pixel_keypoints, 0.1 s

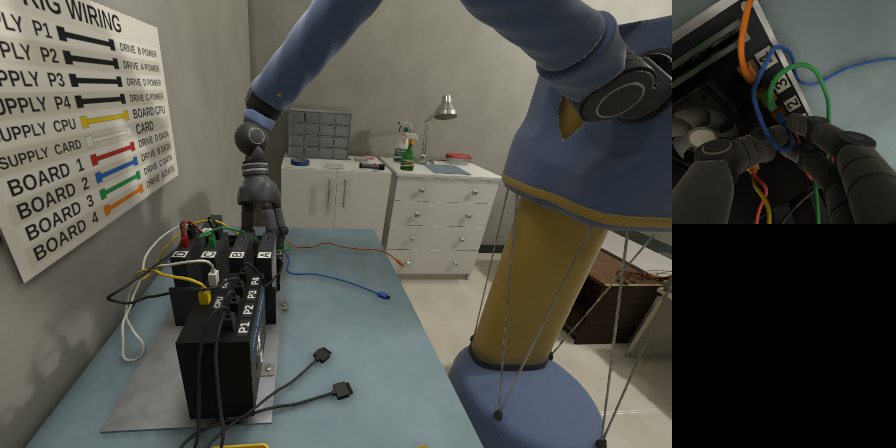R -172 65 718, 9 99 9, 88 -3 -48, 0, tips 0 -6 175, 15 11 178, -15 6 177. Base. Camera 1231, 7 -91 -41

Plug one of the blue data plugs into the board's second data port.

R423468504424543504431543504t500503499i500493498m500497499 B500500500
